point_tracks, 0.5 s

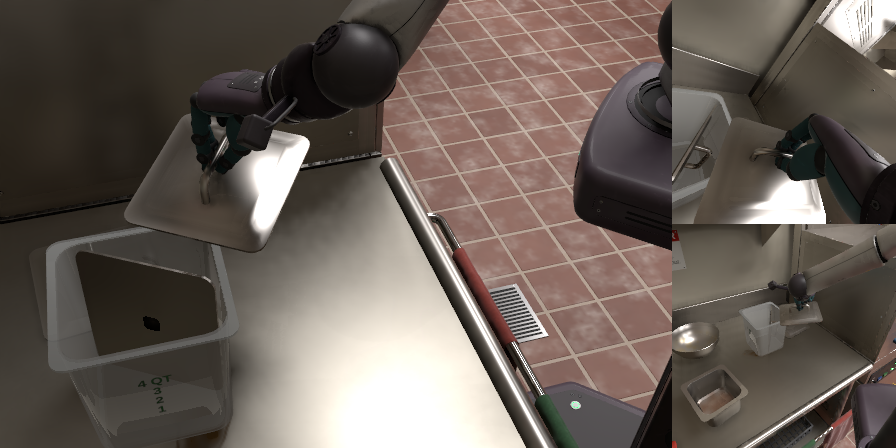R -130 -70 888, -24 61 75, -80 -56 21, 0, tips 14 41 124, 24 50 125, 6 50 124, -10 42 56, -22 42 51. Camera 784, 0 -74 -68
0: (231.3, 77.7, 0.797)
1: (223.2, 164.5, 0.886)
2: (209.1, 154.5, 0.890)
3: (0.014, 0.041, 0.124)
4: (0.024, 0.050, 0.125)
5: (0.006, 0.050, 0.124)
6: (-0.010, 0.042, 0.056)
7: (-0.022, 0.042, 0.051)

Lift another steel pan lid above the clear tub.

0: (188.8, 164.9, 0.721)
1: (191.7, 245.5, 0.814)
2: (182.0, 230.9, 0.822)
3: (0.019, 0.054, 0.119)
4: (0.022, 0.042, 0.122)
5: (0.006, 0.046, 0.122)
6: (-0.011, 0.043, 0.056)
